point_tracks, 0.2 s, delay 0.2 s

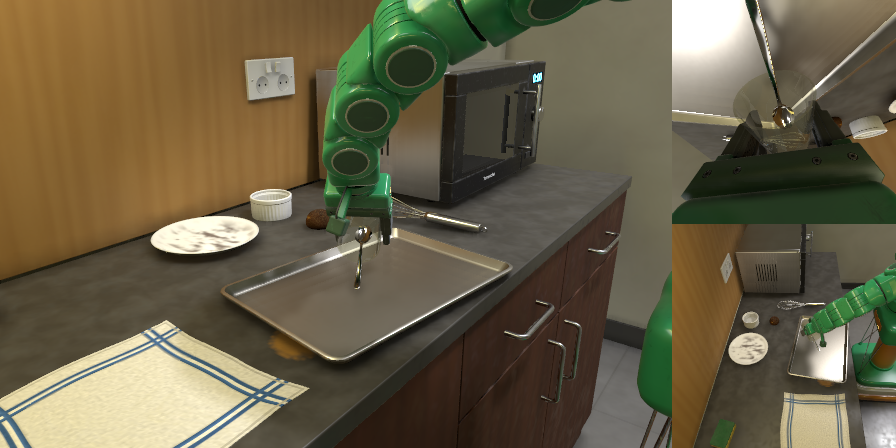R 45 15 893, 11 61 79, -98 -4 17, 67. Camera 374, -2 -94 -33
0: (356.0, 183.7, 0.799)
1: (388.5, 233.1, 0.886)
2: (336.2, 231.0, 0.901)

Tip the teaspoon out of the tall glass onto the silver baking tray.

0: (354.0, 191.9, 0.785)
1: (385.0, 232.2, 0.882)
2: (338.4, 230.3, 0.895)
